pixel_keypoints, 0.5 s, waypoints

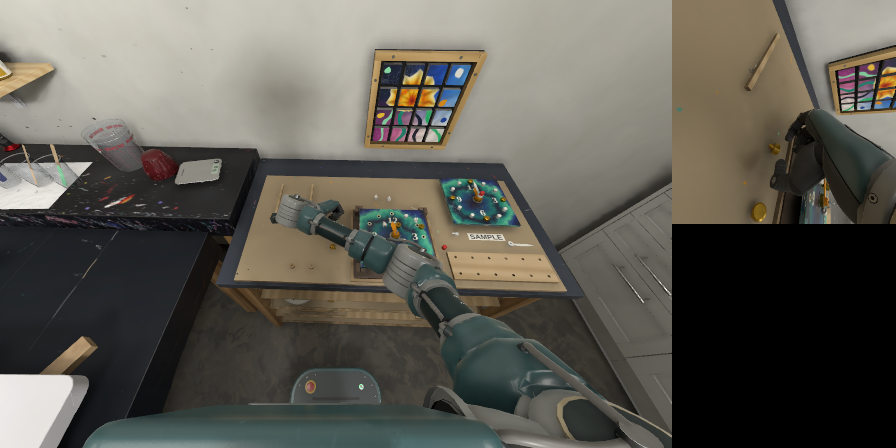R -2 5 765, 51 60 62, 24 -79 57, 18, tips 17 23 106, 17 70 108, 6 43 73, -10 40 64, -22 40 57. Base. Head 0 54. Camera 1454, 0 -59 -81

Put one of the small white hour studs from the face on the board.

R480465483498504491500494484t500500500i500500500m500500501r500500502l500500502 B500500500
